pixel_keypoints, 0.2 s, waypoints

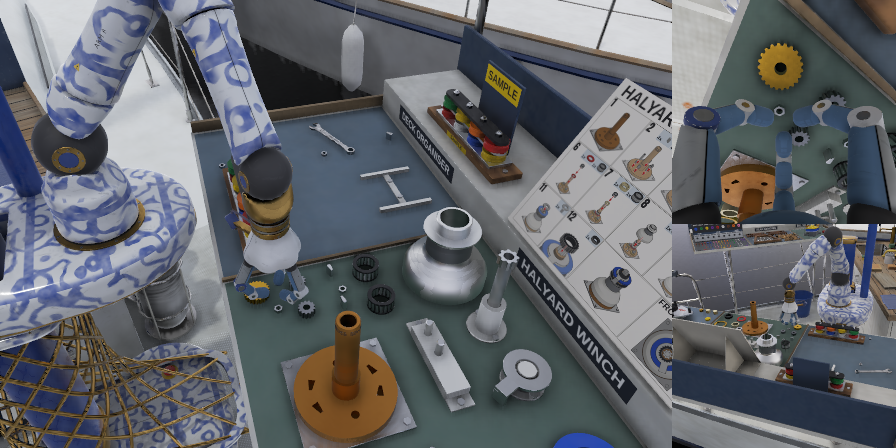R -103 117 895, -2 75 66, 93 -23 29, 22, tips 0 -20 133, 17 9 132, -16 9 133. Base. Camera 1577, 1 -75 -66

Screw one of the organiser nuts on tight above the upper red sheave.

R436533494427614493453603495t500500501i501500500m499500500 B500500500
